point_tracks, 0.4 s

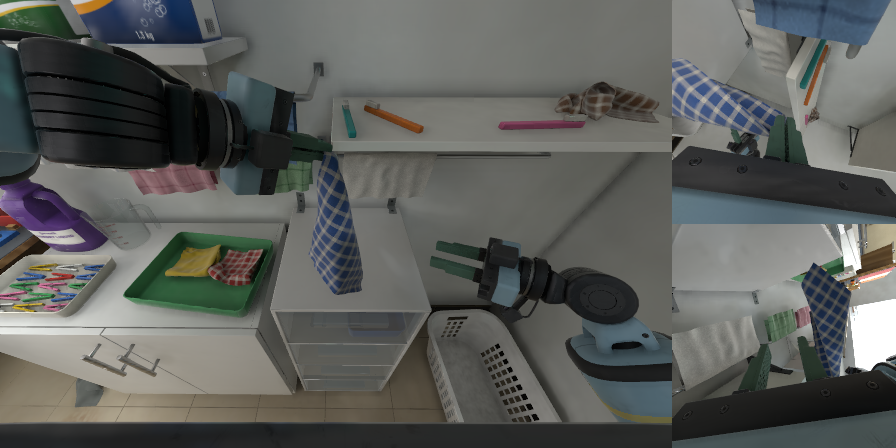R 204 60 440, -83 -21 52, -53 58 -62, 36. L -21 -102 311, 70 -11 71, 30 -85 -43, 2. Base. Head 0 43. Camera 1397, 0 -73 -68
0: (515.2, 273.0, 0.377)
1: (442.4, 244.2, 0.457)
2: (435.3, 263.3, 0.423)
10: (230.9, 135.2, 0.226)
11: (321.9, 141.5, 0.306)
12: (317.6, 157.2, 0.316)
base: (0.000, 0.000, 0.000)
head: (0.001, 0.752)

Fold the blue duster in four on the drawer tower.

0: (510.8, 269.9, 0.383)
1: (438.9, 242.5, 0.461)
2: (432.5, 261.6, 0.425)
10: (229.3, 132.9, 0.226)
11: (321.7, 141.5, 0.305)
12: (317.4, 156.2, 0.314)
